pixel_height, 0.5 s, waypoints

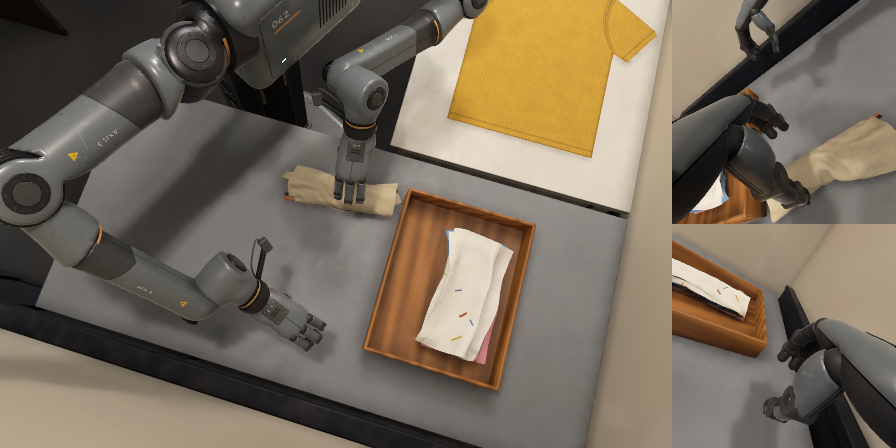R -66 1035 18, 22 97 -9, 76 -23 -61, 50, tips 17 13 124, 27 80 124, 6 80 124, -16 80 121. L 22 1034 321, 1 100 1, 13 -1 99, 77, tips 17 0 124, 28 -93 125, 6 -93 125, -17 -93 121. Base. Camera 1165, 0 98 20, 100 0 0

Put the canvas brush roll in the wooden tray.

R297317128500503500500t500500499i499500500m500499500r500500500 L340173127500509501500t500500500i500500500m500500500r500500500 B500500500
